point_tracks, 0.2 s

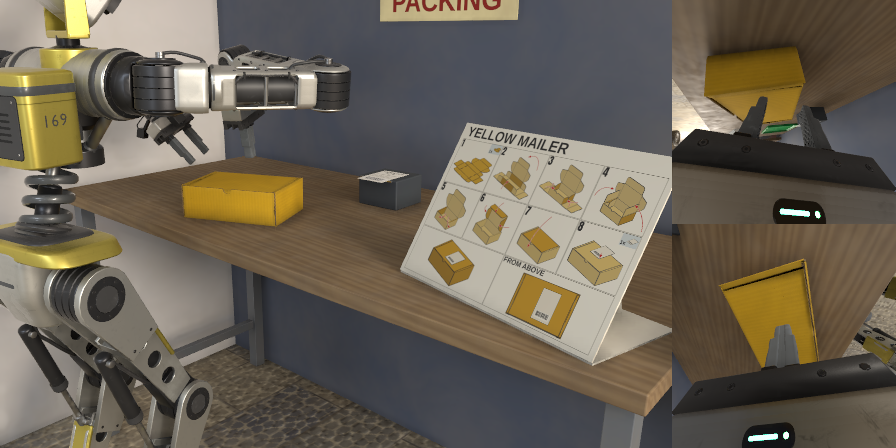R -198 -165 1505, 8 88 47, -35 47 -81, 0. L -350 -177 1652, 66 74 13, 46 -53 71, 46. Base. Camera 438, -1 -96 -29
0: (240.9, 100.3, 1.448)
1: (250.8, 149.2, 1.513)
2: (246.8, 152.5, 1.496)
10: (163.0, 116.3, 1.636)
11: (203.8, 146.9, 1.675)
12: (187.7, 158.9, 1.628)
base: (0.000, 0.000, 0.000)

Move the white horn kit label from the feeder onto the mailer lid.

0: (240.8, 100.4, 1.448)
1: (250.8, 149.3, 1.513)
2: (246.7, 152.7, 1.496)
10: (171.5, 111.8, 1.638)
11: (206.8, 148.0, 1.681)
12: (191.3, 156.7, 1.628)
